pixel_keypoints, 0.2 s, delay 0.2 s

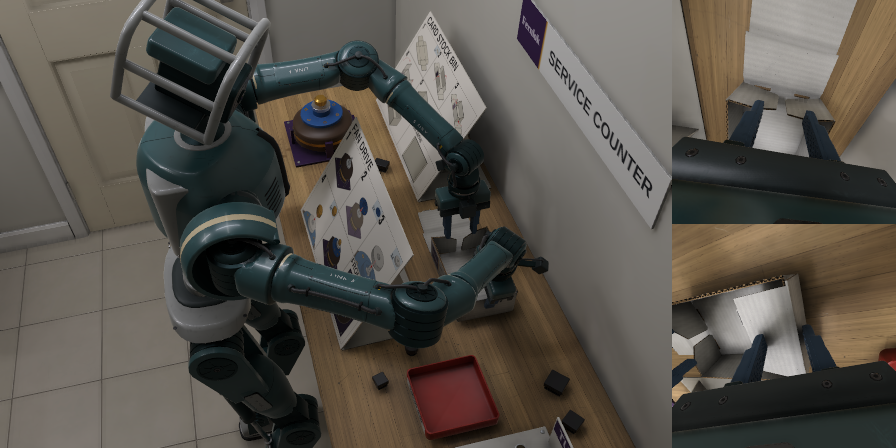R 316 143 1512, 1 48 88, 21 86 -47, 45. L 281 13 1623, 7 72 69, 98 -19 9, 49. Base. Camera 2153, -5 -67 -74

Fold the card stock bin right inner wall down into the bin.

R655567522644600514651629513 L625454507637508507606517507 B500500500
